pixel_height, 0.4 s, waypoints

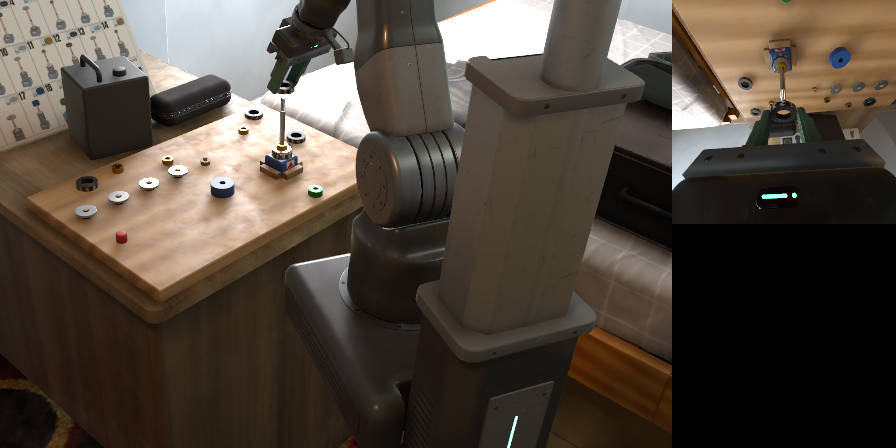R -55 597 1334, -32 90 28, -66 -1 -75, 37. Base. Camera 797, 3 55 83, 100 -6 0

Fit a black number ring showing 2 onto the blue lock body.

R281108148500500500463 B500500500
